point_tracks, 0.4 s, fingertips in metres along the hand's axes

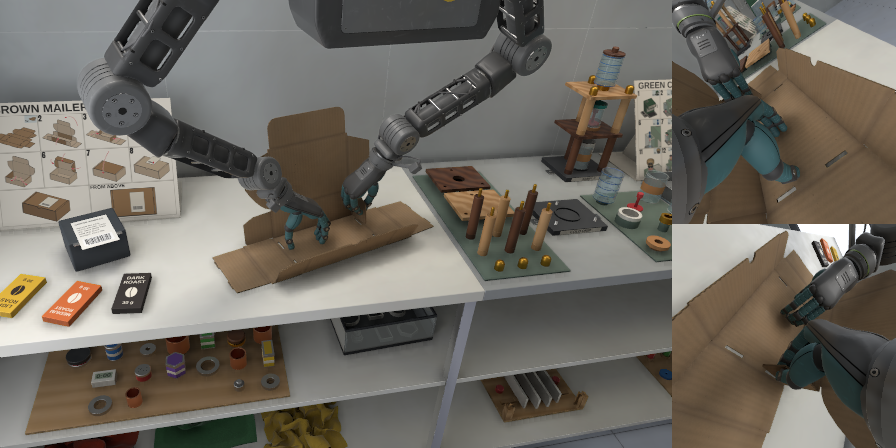R 64 -38 1363, 2 62 78, -89 37 -27, 0, tips 14 39 124, 20 51 124, 5 52 124, -12 52 120. L -70 41 1290, -3 84 54, -91 20 -37, 60, tips 14 -8 124, 21 -84 125, 4 -83 125, -12 -85 122. Base. Camera 762, 5 -83 -55
0: (361.1, 175.5, 1.269)
1: (363.7, 206.8, 1.366)
2: (356.8, 209.6, 1.361)
3 thumb: (0.014, 0.039, 0.124)
4 index: (0.020, 0.051, 0.124)
5 middle: (0.005, 0.052, 0.124)
6 ring: (-0.012, 0.052, 0.120)
10: (305.9, 197.0, 1.224)
11: (290.1, 244.0, 1.275)
12: (321.0, 236.7, 1.304)
13 thumb: (0.014, -0.008, 0.124)
14 index: (0.021, -0.084, 0.125)
15 middle: (0.004, -0.083, 0.125)
16 ring: (-0.012, -0.085, 0.122)
base: (0.000, 0.000, 0.000)

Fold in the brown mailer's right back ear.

0: (363.6, 170.9, 1.300)
1: (365.7, 202.1, 1.397)
2: (358.9, 204.8, 1.391)
3 thumb: (0.017, 0.066, 0.112)
4 index: (0.020, 0.042, 0.120)
5 middle: (0.005, 0.042, 0.120)
6 ring: (-0.012, 0.051, 0.120)
10: (308.8, 193.0, 1.254)
11: (293.0, 238.8, 1.304)
12: (322.6, 232.1, 1.334)
13 thumb: (0.015, -0.010, 0.124)
